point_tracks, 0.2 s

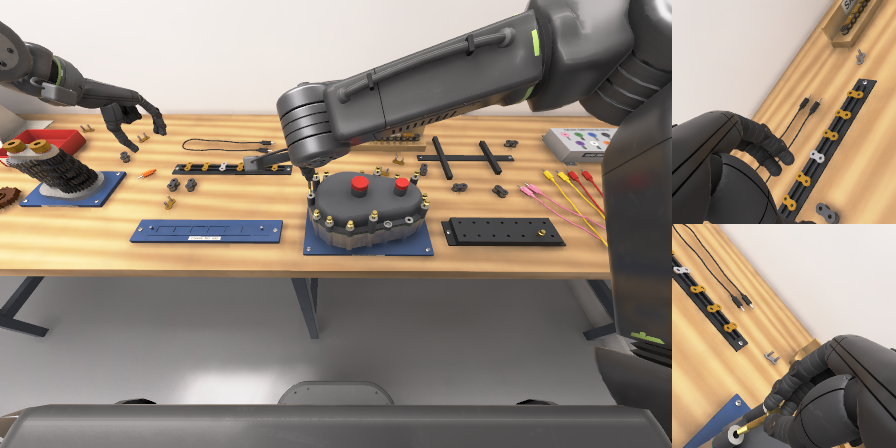R -51 -94 466, 1 51 86, -18 -85 50, 1, tips 13 33 104, 20 47 105, 5 47 105, -9 35 49, -18 34 44. L -360 -164 472, 1 60 80, -39 73 -55, 46, tips 13 -10 104, 20 -69 105, 5 -68 105, -8 -34 55, -18 -33 50. Base. Head 0 53. Camera 1349, 0 -60 -80
0: (299.0, 116.9, 0.362)
1: (308.3, 177.1, 0.460)
2: (306.9, 168.8, 0.471)
3: (0.013, 0.033, 0.104)
4: (0.020, 0.047, 0.105)
5: (0.005, 0.047, 0.105)
6: (-0.009, 0.035, 0.049)
7: (-0.018, 0.034, 0.044)
10: (96.4, 66.3, 0.376)
11: (130.3, 146.2, 0.453)
12: (158.7, 127.3, 0.490)
13: (0.013, -0.010, 0.104)
14: (0.020, -0.069, 0.105)
15: (0.005, -0.068, 0.105)
16: (-0.008, -0.034, 0.055)
17: (-0.018, -0.033, 0.050)
base: (0.000, 0.000, 0.000)
head: (0.002, 0.921)

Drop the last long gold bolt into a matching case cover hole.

0: (296.5, 121.3, 0.367)
1: (307.8, 179.4, 0.466)
2: (306.4, 171.4, 0.476)
3: (0.013, 0.038, 0.102)
4: (0.019, 0.044, 0.104)
5: (0.005, 0.043, 0.103)
6: (-0.009, 0.036, 0.049)
7: (-0.018, 0.034, 0.045)
10: (96.3, 66.4, 0.376)
11: (130.2, 146.3, 0.454)
12: (158.7, 127.3, 0.490)
13: (0.012, -0.010, 0.104)
15: (0.005, -0.069, 0.105)
16: (-0.008, -0.033, 0.055)
17: (-0.018, -0.032, 0.050)
